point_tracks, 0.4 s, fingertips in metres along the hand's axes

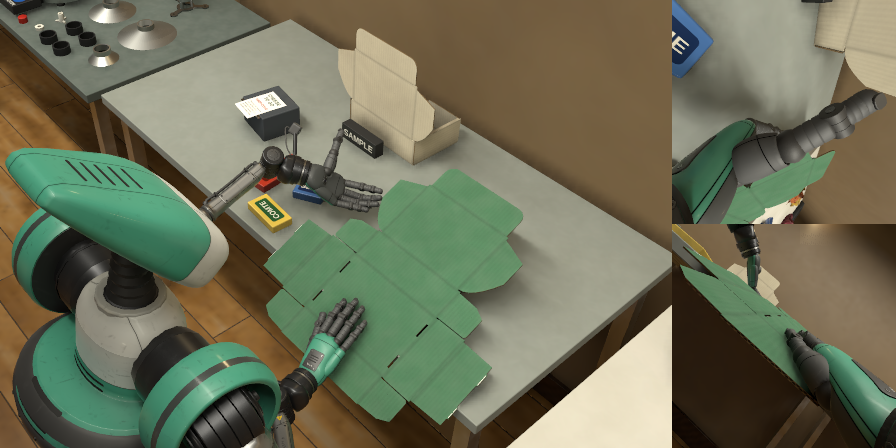R 10 260 1723, 52 5 85, 29 -95 -12, 28, tips 53 105 74, 27 143 97, 4 153 103, -18 145 97, -40 124 85. L 72 -99 1813, 90 2 -44, -38 -46 -80, 79, tips 123 -15 39, 21 -108 123, 4 -109 125, -13 -110 121, -29 -106 101. Base. Camera 2066, 1 -73 -68
0: (308.8, 350.1, 1.621)
1: (336.3, 355.7, 1.726)
2: (343.0, 334.6, 1.720)
3 thumb: (0.053, 0.105, 0.074)
4 index: (0.027, 0.143, 0.097)
5 middle: (0.004, 0.153, 0.103)
6 ring: (-0.018, 0.145, 0.097)
7 little: (-0.040, 0.124, 0.085)
10: (319.6, 179.3, 1.866)
11: (359.5, 167.5, 1.773)
12: (374.9, 189.9, 1.852)
13 thumb: (0.123, -0.015, 0.039)
14 index: (0.021, -0.108, 0.123)
15 middle: (0.004, -0.109, 0.125)
16 ring: (-0.013, -0.110, 0.121)
17 little: (-0.029, -0.106, 0.101)
base: (0.000, 0.000, 0.000)

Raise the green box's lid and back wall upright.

0: (309.0, 349.8, 1.622)
1: (336.7, 355.6, 1.727)
2: (343.3, 334.4, 1.721)
3 thumb: (0.055, 0.105, 0.074)
4 index: (0.027, 0.143, 0.096)
5 middle: (0.004, 0.153, 0.102)
6 ring: (-0.019, 0.145, 0.097)
7 little: (-0.040, 0.125, 0.084)
10: (350.6, 194.1, 1.839)
11: (391.7, 182.3, 1.745)
12: (406.6, 206.3, 1.822)
13 thumb: (0.124, -0.015, 0.040)
14 index: (0.021, -0.109, 0.123)
